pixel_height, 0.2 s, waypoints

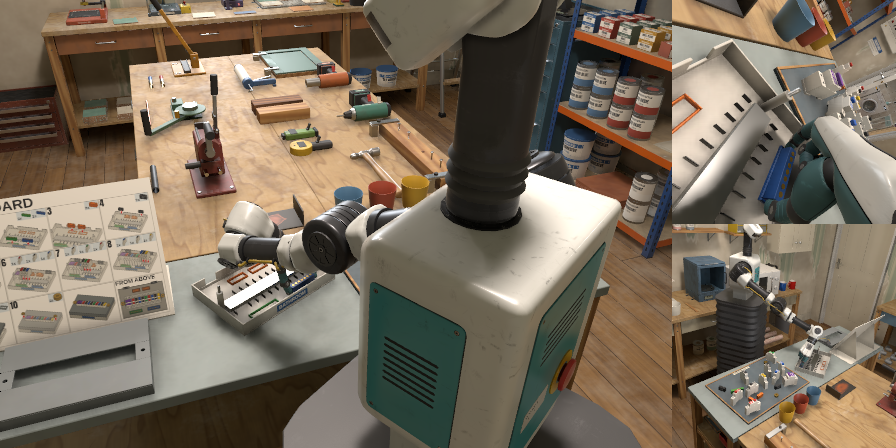R -88 791 1015, 19 97 -18, 69 0 73, 43, tips 11 8 124, 12 87 125, 6 44 63, -10 43 56, -22 42 51. Base. Camera 812, 0 53 85, 100 1 0

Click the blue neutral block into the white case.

R299280023499499500485t505530496i505470497m500500500r500500500l501499501
